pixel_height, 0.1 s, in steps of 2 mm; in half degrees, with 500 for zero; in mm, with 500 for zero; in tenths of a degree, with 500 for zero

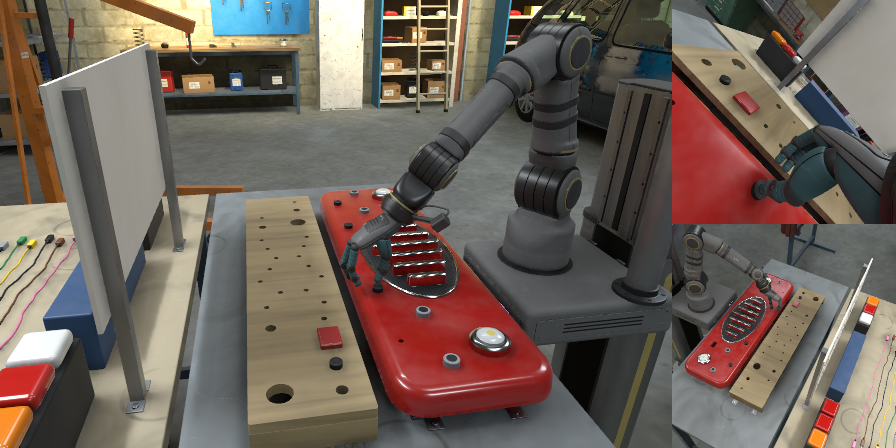R 53 427 732, 0 100 0, -99 0 -16, 23, tips 13 22 104, 18 57 105, 3 56 105. Base. Camera 1374, 0 41 91, 100 0 0

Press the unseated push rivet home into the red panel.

R365283468500500500499t500500500i500500500m500500500 B500500500
